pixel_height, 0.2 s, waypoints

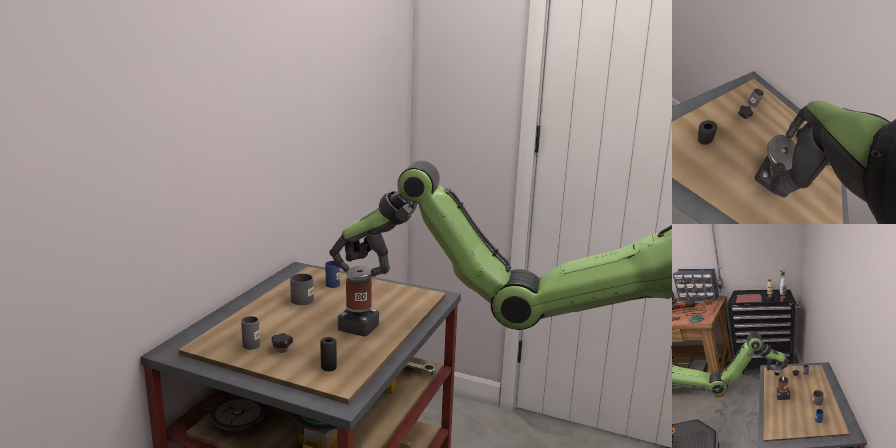R 42 492 1197, -2 100 1, -93 -2 37, 29, tips 16 17 110, 16 77 111, 6 45 63, -10 43 56. Base. Camera 647, 0 31 95, 100 1 0

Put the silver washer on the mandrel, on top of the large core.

R359262161500510500485t500509499i501490497m500500500r500500500 B500500500
